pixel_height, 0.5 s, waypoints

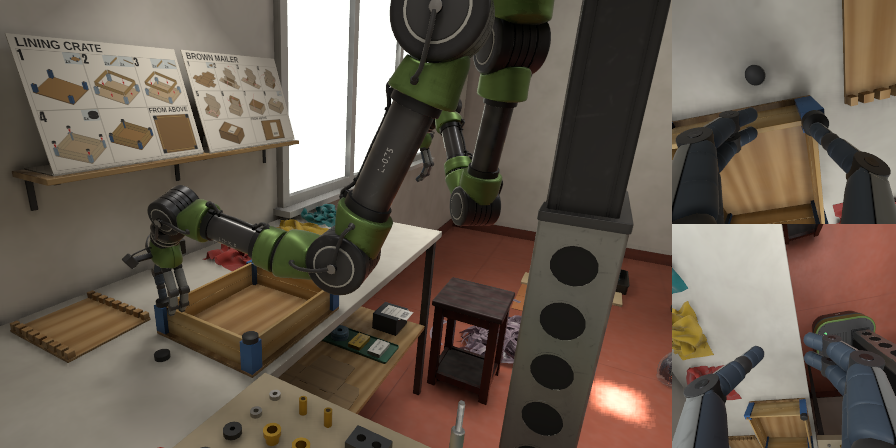R 248 265 1351, -7 100 5, 79 9 -61, 44, tips 0 -31 146, 12 30 146, -12 30 146. L -352 452 836, -3 100 2, -68 -4 74, 57, tips 0 37 146, 12 -37 147, -12 -37 147. Base. Camera 553, 1 31 95, 100 -2 0

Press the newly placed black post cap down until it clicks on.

R410173288500500500501t500500500i500501500m500501500 L161310100497500497495t500498500i500505500m500504500 B500500500
